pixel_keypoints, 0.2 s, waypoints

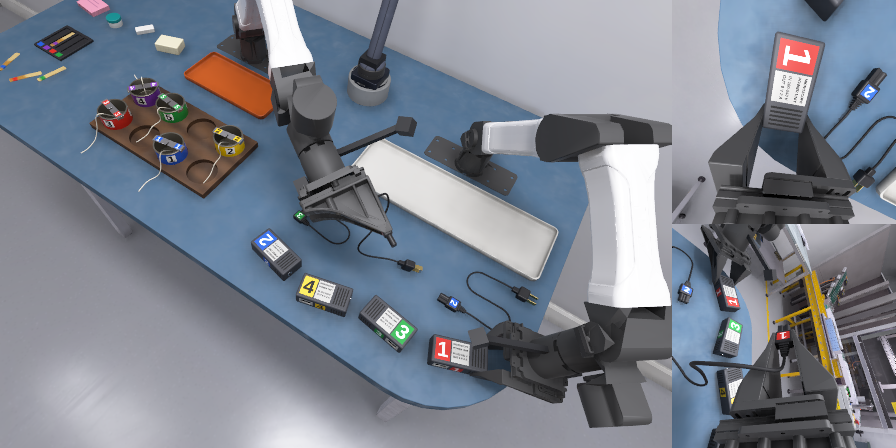R 68 3 576, 40 89 -23, -13 -20 -97, 20. L 229 220 670, -36 44 82, 22 -81 54, 45. Camera 687, 6 -52 -85

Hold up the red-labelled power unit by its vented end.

R513393500548505492548498509 L696675495640674492639724499
